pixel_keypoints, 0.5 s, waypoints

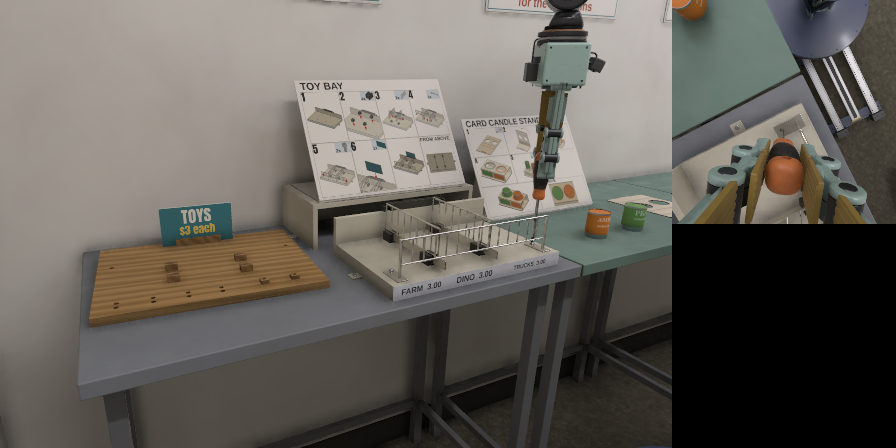R 439 -124 1029, 0 95 31, -17 31 -94, 31. Base. Camera 411, 0 -95 -31

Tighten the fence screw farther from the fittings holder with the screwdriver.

R714320500703404496710409503 B500500500
